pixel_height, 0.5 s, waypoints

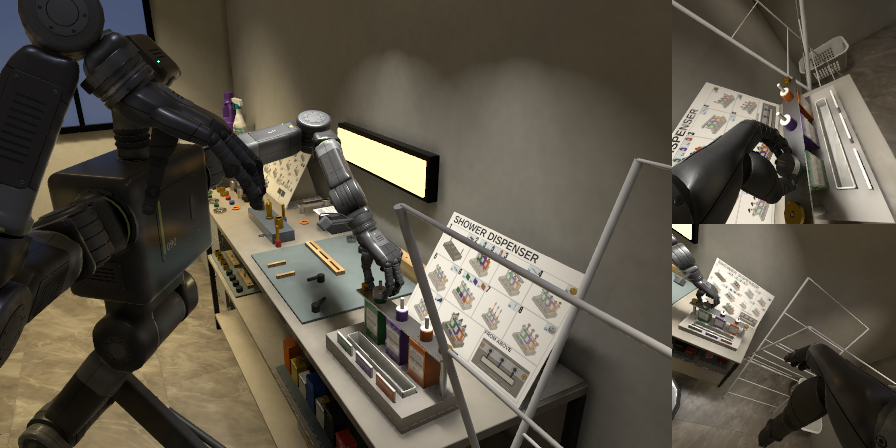R -159 187 550, 0 100 0, 97 0 24, 96, tips 15 -12 123, 21 106 124, 4 106 125, -13 107 122, -28 104 102. L 87 569 1010, 1 100 1, -74 0 67, 28, tips 16 -26 124, 24 -68 125, 6 -69 125, -10 -40 59, -21 -40 53. Base. Camera 736, -1 37 93, 100 2 0

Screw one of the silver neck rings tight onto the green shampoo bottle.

R202199548500500500500t500500500 L379289166499570500485t500485496i499510498m500508498r499498498l500498498 B500500500
